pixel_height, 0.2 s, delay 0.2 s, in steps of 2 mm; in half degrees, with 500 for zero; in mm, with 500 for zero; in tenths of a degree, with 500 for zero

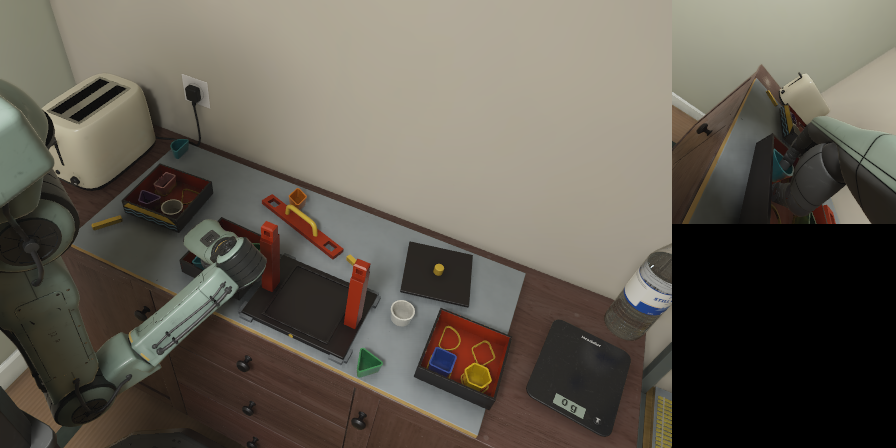R -211 946 769, 4 93 38, -73 -24 64, 11, tips 20 35 148, 21 77 151, 8 53 82, -13 48 75. Base. Camera 1798, 5 72 69, 100 -7 0

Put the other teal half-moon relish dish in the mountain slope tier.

R211259426500500500494t500505500i500496499m500500504r500500505 B500500500
